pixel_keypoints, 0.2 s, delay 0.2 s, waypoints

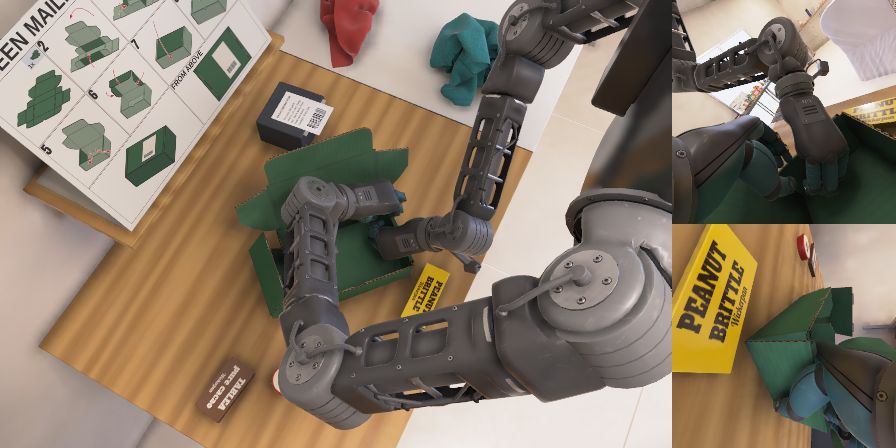R 112 18 1220, -10 -27 96, -92 40 1, 11, tips 15 34 123, 20 60 124, 4 59 124, -12 57 121. L 90 -22 1164, 17 16 97, -93 35 11, 21, tips 15 -29 124, 23 -64 126, 6 -64 125, -10 -40 66. Base. Camera 1138, -4 -42 -91

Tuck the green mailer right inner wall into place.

R567540503563506503547517503t500499500i500501500m500500500r500499500 L539463498536487499556477499t500501500i501500499m500500500r500500500 B500500500
